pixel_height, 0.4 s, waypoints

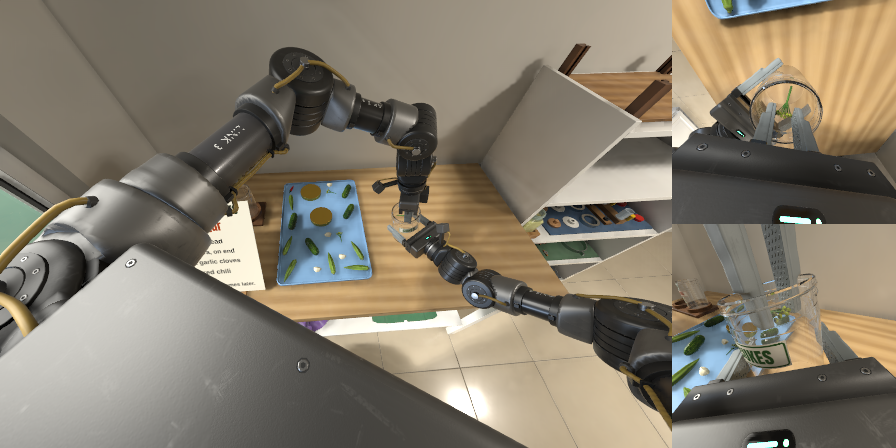R 215 580 440, -52 14 84, 82 -19 54, 83. L 218 526 424, 20 98 3, 27 -8 96, 23. Base. Head 26 53. Camera 719, 0 80 59, 100 0 0

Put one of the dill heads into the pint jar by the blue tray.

R401220141500500500487 L407221158501500500515 B500500500
